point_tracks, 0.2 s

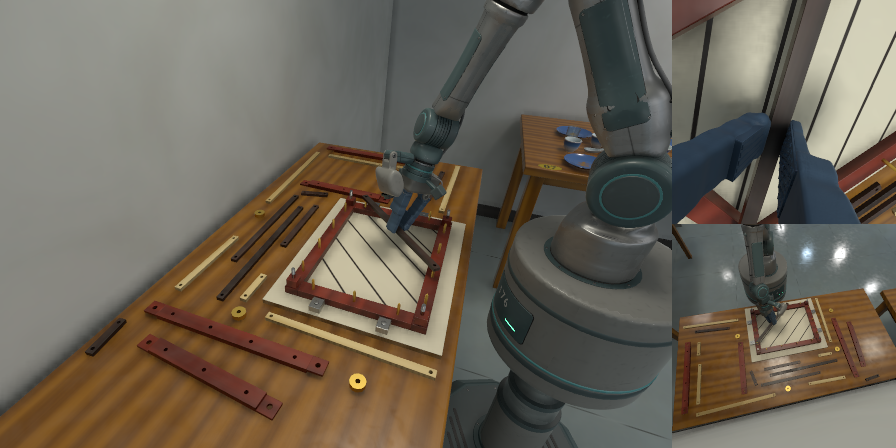R 142 5 909, -30 85 43, -87 -6 -50, 14. Base. Camera 576, 2 -83 -56
0: (411.9, 181.2, 0.858)
1: (398.3, 225.6, 0.918)
2: (387.4, 224.8, 0.901)
base: (0.000, 0.000, 0.000)

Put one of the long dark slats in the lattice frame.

0: (411.3, 185.7, 0.866)
1: (397.1, 229.4, 0.924)
2: (387.9, 228.8, 0.910)
